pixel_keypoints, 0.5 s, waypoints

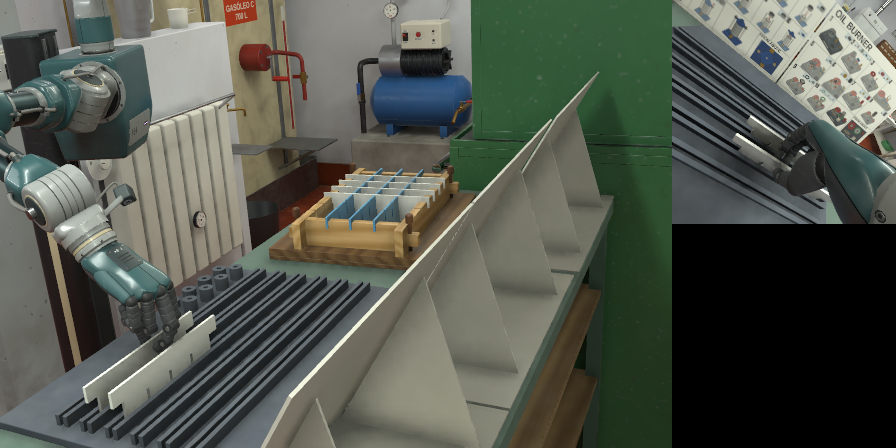R -245 153 1060, 8 94 34, 89 9 -44, 12, tips 14 34 124, 24 60 126, 6 60 125, -10 40 66, -22 39 60. Base. Camera 551, -7 -94 -34

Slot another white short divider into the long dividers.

R304546501312667499324670503t501505500i500494500m501495500r500499500l500501499 B500500500
